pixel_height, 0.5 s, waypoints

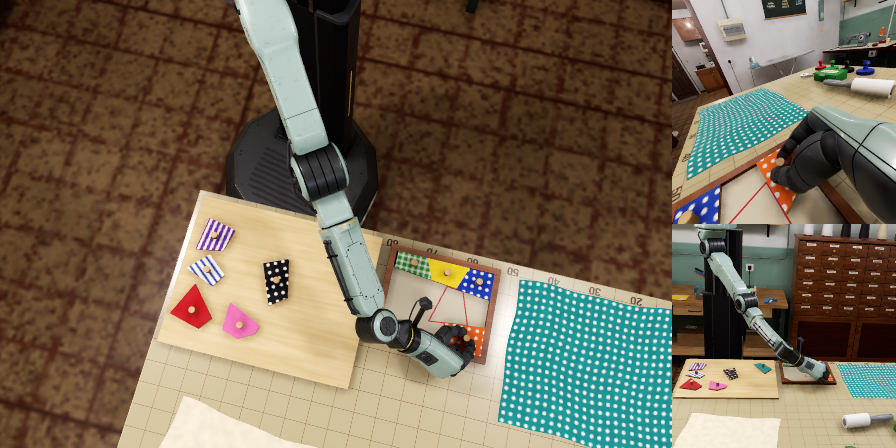R 308 1379 103, 63 69 36, 50 0 -87, 4, tips 20 37 149, 22 67 150, 8 52 84, -13 49 75. Camera 1411, 1 96 27, 100 -1 0

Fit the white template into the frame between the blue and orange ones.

R466338058501500500517t500491500i498515500m500500504r500499504
